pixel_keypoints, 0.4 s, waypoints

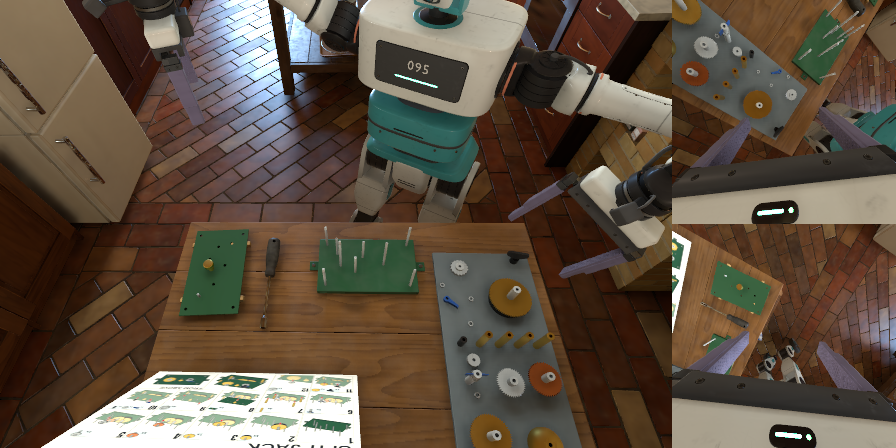R -288 -258 735, 4 56 83, -30 -79 54, 128. L 388 35 684, -31 41 86, -63 -77 14, 128. Base. Camera 812, -3 -56 -83

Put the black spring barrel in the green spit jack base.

R333222500 L743494500660512497732568507 B500500500
